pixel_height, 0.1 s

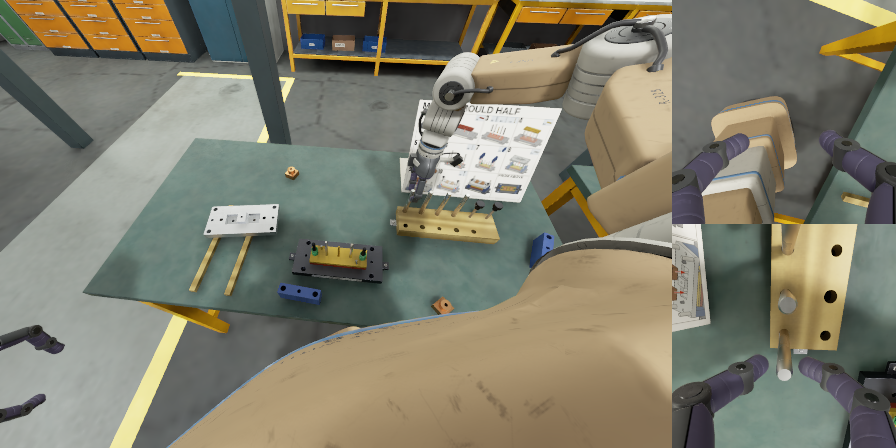R 228 507 454, 0 100 0, -11 0 -99, 25, tips 0 -21 146, 0 20 146. L -492 460 5, 0 100 0, -25 0 97, 58, tips 0 38 145, 0 -37 146. Base. Head -24 56. Camera 631, 0 83 56, 100 0 0

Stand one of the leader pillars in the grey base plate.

R411191124500500500496t500504500i500496500 L043372172t500500500i500500500
